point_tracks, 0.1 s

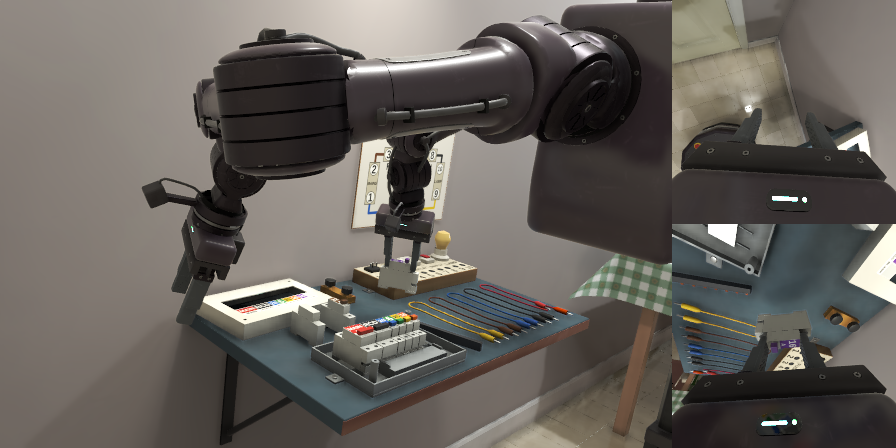R 136 79 1215, -2 85 53, -95 -18 25, 43. L -209 103 800, -42 85 32, -32 -47 82, 63. Base. Camera 458, 12 -97 -22
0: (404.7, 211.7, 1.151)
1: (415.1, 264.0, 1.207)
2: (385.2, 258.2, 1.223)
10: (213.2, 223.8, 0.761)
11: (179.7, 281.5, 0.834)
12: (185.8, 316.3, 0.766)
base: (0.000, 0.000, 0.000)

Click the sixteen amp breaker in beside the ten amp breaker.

0: (409.3, 200.9, 1.118)
1: (418.5, 256.0, 1.169)
2: (394.7, 250.7, 1.187)
10: (212.9, 223.9, 0.761)
11: (179.5, 281.6, 0.834)
12: (185.6, 316.4, 0.766)
